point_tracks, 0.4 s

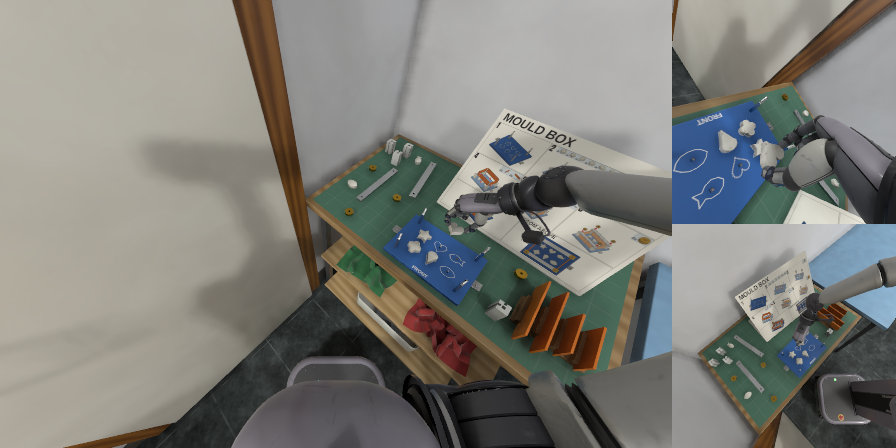R 298 5 550, 0 58 81, -84 -44 32, 18, tips 13 18 104, 13 59 105, 5 37 53, -8 36 47. Base. Head 0 54. Camera 1350, 0 -59 -81
0: (482.8, 190.8, 0.452)
1: (464.5, 228.3, 0.544)
2: (448.9, 221.5, 0.556)
3: (0.013, 0.018, 0.104)
4: (0.013, 0.059, 0.105)
5: (0.005, 0.037, 0.053)
6: (-0.008, 0.036, 0.047)
base: (0.000, 0.000, 0.000)
head: (-0.001, 0.950)

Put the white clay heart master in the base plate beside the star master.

0: (480.5, 189.6, 0.456)
1: (459.7, 225.8, 0.549)
2: (450.5, 221.9, 0.557)
3: (0.014, 0.036, 0.100)
4: (0.015, 0.042, 0.100)
5: (0.005, 0.037, 0.054)
base: (0.001, 0.000, 0.000)
